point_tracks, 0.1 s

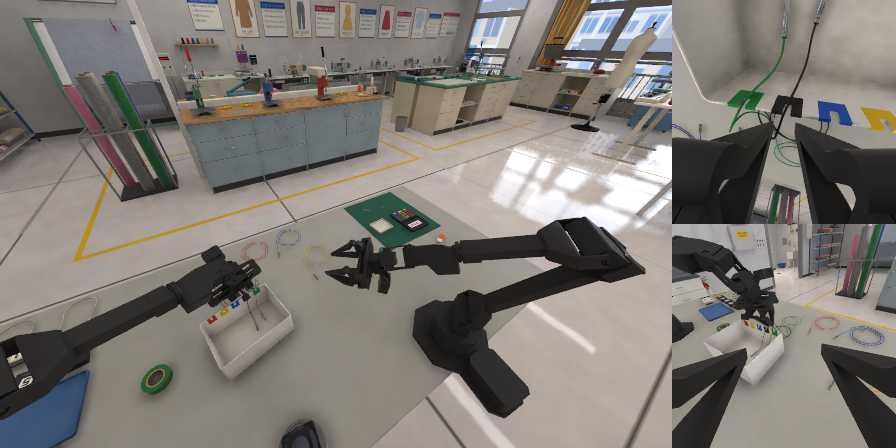R -9 108 608, -92 16 36, 20 -59 78, 66. L -290 205 689, -14 48 86, -72 55 -43, 19. Camera 679, 0 -77 -63
0: (375.4, 258.5, 0.565)
1: (328.2, 275.0, 0.574)
2: (335.0, 252.0, 0.641)
10: (230.5, 279.3, 0.585)
11: (234.8, 294.0, 0.680)
12: (246.3, 285.3, 0.697)

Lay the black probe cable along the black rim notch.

0: (375.3, 258.4, 0.565)
1: (328.1, 274.9, 0.574)
2: (334.9, 251.9, 0.641)
10: (227.1, 274.4, 0.558)
11: (230.1, 291.8, 0.651)
12: (246.4, 279.6, 0.673)
